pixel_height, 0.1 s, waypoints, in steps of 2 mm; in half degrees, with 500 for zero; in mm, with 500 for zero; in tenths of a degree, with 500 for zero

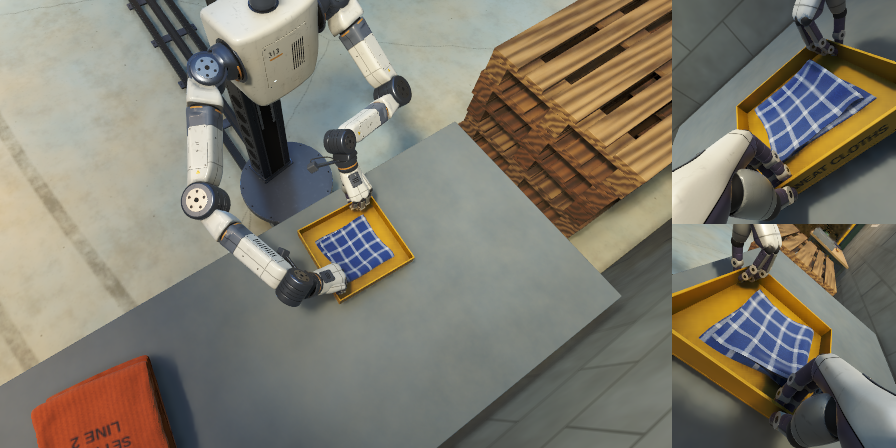R 0 1147 322, 0 100 0, 86 0 52, 0, tips 16 39 124, 22 52 124, 5 52 126, -12 53 122, -27 52 110. L 69 1147 575, 0 100 0, -52 0 85, 0, tips 15 -40 125, 20 -53 125, 4 -54 125, -12 -54 121, -29 -53 110. Base. Camera 2006, 2 91 40, 100 -2 0

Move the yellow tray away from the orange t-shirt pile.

R331279430500500499501t503534482i498486493m500490495r501494497l502496499 L355201429501497500500t504464481i500518492m500509495r500503499l502505498 B500500500
